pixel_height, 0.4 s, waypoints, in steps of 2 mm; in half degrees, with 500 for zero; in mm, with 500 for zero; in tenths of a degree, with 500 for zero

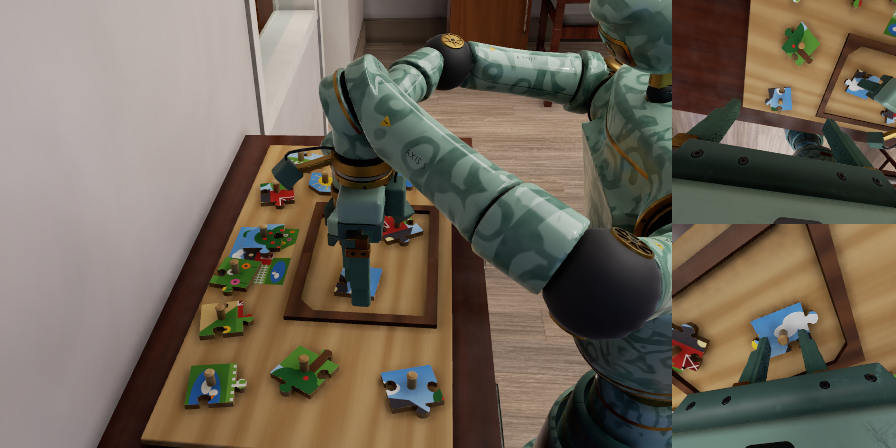R 2 685 870, 0 100 0, -38 0 -92, 38. L 13 504 646, 0 100 0, 14 0 99, 110. Base. Camera 1655, -3 57 82, 100 5 0

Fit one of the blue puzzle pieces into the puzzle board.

R357271479500499500500 L366262576 B500500500
